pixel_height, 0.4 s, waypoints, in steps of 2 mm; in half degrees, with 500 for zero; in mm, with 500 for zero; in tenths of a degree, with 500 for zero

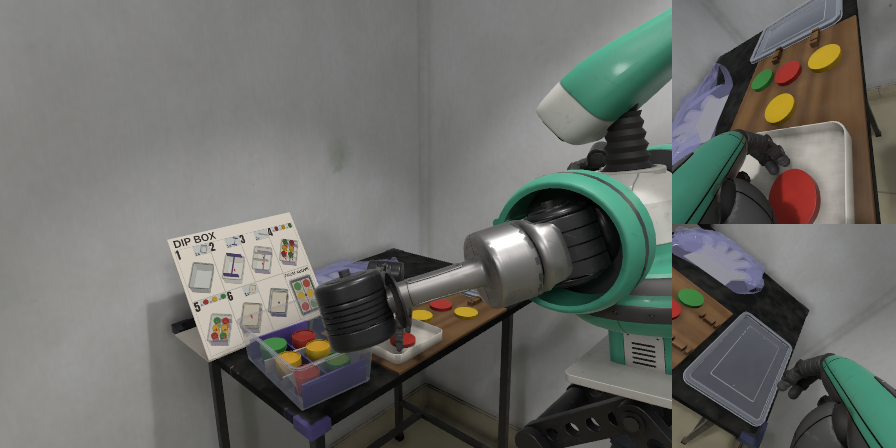R 561 343 1237, 0 100 1, -66 -1 75, 66, tips 15 6 125, 24 88 126, 6 87 126, -10 40 66, -22 39 60. L 126 526 1000, 1 100 1, -26 1 -97, 69, tips 15 -4 124, 24 -88 125, 6 -87 125, -10 -40 66, -22 -39 59. Base. Camera 1341, -1 24 97, 100 5 0

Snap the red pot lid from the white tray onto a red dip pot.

R548224499499500501501t500500500i500500500m500500500l500500500 L401335407500500500498t500498501i500501500m500498501r500500500l500500500 B500499500
